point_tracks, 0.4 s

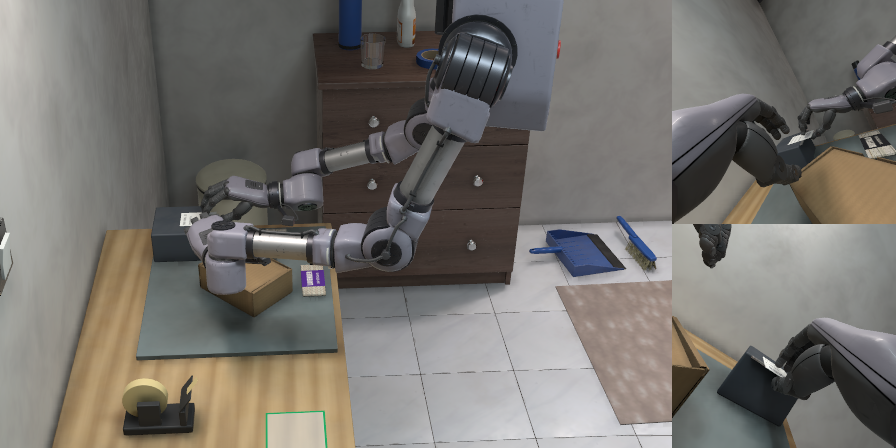R -282 -17 2194, -77 56 31, -64 -62 -45, 15, tips 15 32 125, 22 61 126, 5 63 126, -12 63 122, -31 63 110. L -246 39 2012, -10 25 96, 35 91 -20, 50, tips 15 -15 125, 23 -79 125, 5 -80 125, -14 -80 121, -35 -80 110. Base. Camera 1261, 0 -84 -54
0: (249.9, 185.0, 2.157)
1: (216.1, 220.3, 2.202)
2: (205.5, 210.7, 2.187)
3: (0.015, 0.032, 0.125)
4: (0.022, 0.061, 0.126)
5: (0.005, 0.063, 0.126)
6: (-0.012, 0.063, 0.122)
7: (-0.031, 0.063, 0.110)
10: (215.4, 227.5, 1.896)
11: (222.0, 257.2, 2.005)
12: (211.2, 226.4, 2.019)
13: (0.015, -0.015, 0.125)
14: (0.023, -0.079, 0.125)
15: (0.005, -0.080, 0.125)
16: (-0.014, -0.080, 0.121)
17: (-0.035, -0.080, 0.110)
base: (0.000, 0.000, 0.000)

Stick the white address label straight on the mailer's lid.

0: (249.9, 185.0, 2.157)
1: (214.0, 218.3, 2.199)
2: (207.7, 212.6, 2.190)
3: (0.015, 0.042, 0.124)
4: (0.020, 0.050, 0.125)
5: (0.005, 0.053, 0.125)
6: (-0.012, 0.055, 0.122)
7: (-0.030, 0.053, 0.109)
10: (215.5, 227.5, 1.896)
11: (222.1, 257.3, 2.005)
12: (211.2, 226.3, 2.019)
13: (0.015, -0.014, 0.125)
16: (-0.013, -0.080, 0.121)
